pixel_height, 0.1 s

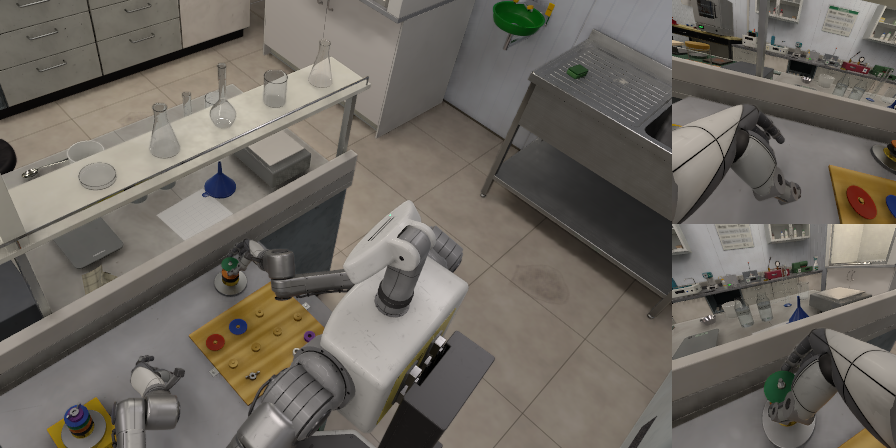R -148 1424 1082, -66 75 -5, -8 0 100, 34, tips 13 14 134, 17 81 136, 7 48 72, -11 45 64. L -283 1425 721, 26 70 66, 93 0 -36, 45, tips 12 -9 134, 16 -93 136, 7 -47 81, -11 -43 72. Camera 1523, 10 74 67, 99 -13 0

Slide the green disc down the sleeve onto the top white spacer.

R230264086500500500485t500507500i501494499m500500500r500500500 L163364098500500500499t500500500m500500500r500500500
